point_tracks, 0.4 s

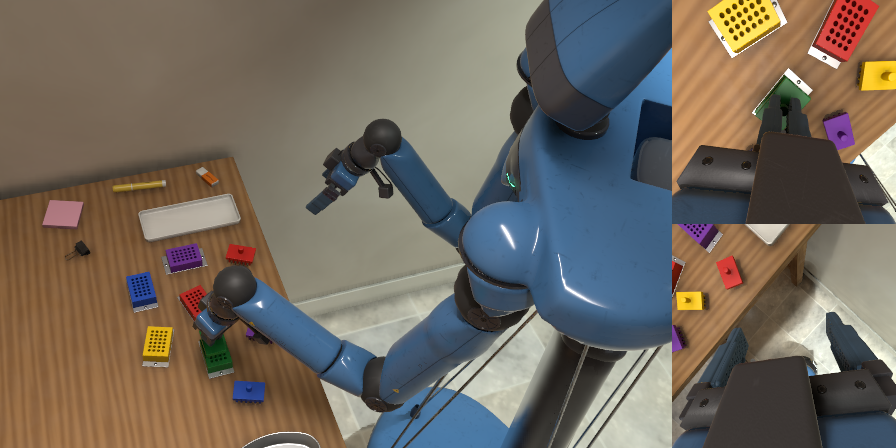R -29 -70 1847, -54 43 72, 32 -69 65, 94. L -242 217 1695, -29 48 83, 64 -54 54, 10. Camera 1497, 7 -66 -74
0: (352.2, 162.8, 1.760)
1: (312.1, 208.2, 1.809)
2: (329.9, 172.7, 1.884)
10: (222.7, 309.6, 1.596)
11: (216.8, 329.3, 1.704)
12: (205.6, 338.8, 1.687)

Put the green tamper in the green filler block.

0: (352.3, 162.8, 1.760)
1: (312.2, 208.2, 1.809)
2: (330.0, 172.7, 1.884)
10: (224.1, 310.5, 1.597)
11: (216.2, 331.7, 1.701)
12: (208.8, 337.9, 1.690)
